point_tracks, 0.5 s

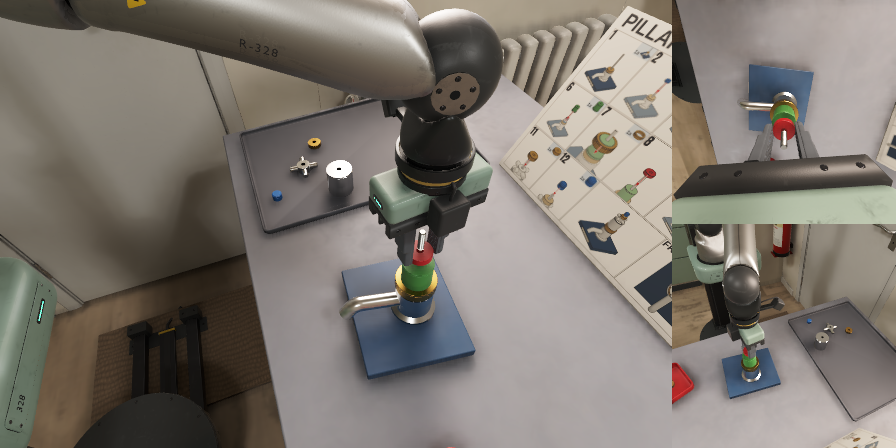R 100 28 451, 8 64 76, 92 -35 19, 30. Base. Camera 530, -9 -64 -76
0: (430.2, 171.4, 0.360)
1: (400.7, 254.3, 0.446)
2: (437.6, 239.2, 0.456)
base: (0.000, 0.000, 0.000)

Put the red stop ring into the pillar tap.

0: (428.3, 183.5, 0.372)
1: (411.1, 257.3, 0.461)
2: (425.5, 251.4, 0.465)
